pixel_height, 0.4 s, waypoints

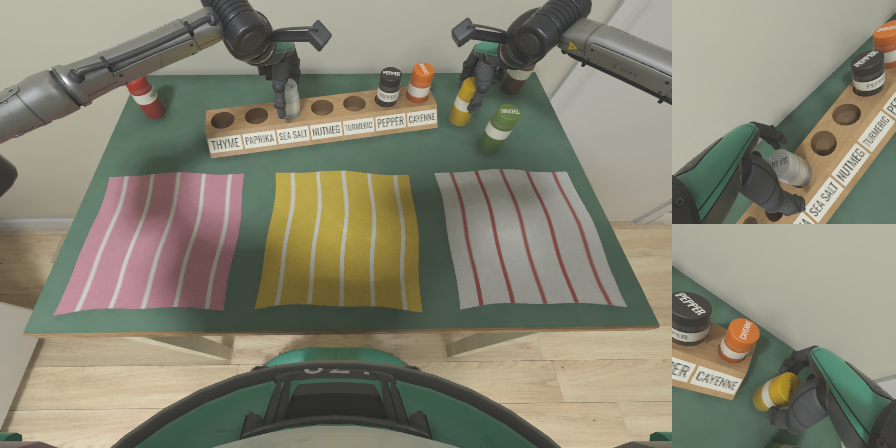R 268 418 516, 0 100 1, 7 -1 100, 47, tips 15 16 124, 24 83 126, 7 75 125, -10 41 66, -22 39 60. L -95 404 501, 0 100 1, -14 1 -99, 78, tips 15 0 125, 24 -93 126, 7 -93 125, -10 -39 64, -22 -39 56. Base. Head 0 55. Camera 482, 0 88 47, 100 0 0

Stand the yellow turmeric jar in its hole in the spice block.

R469094064500500500492t500500500i500493500m500497500r500500499l500500500 L286093078500500500501t500500500i500500500m500500500r500499501l500500502 B500500500
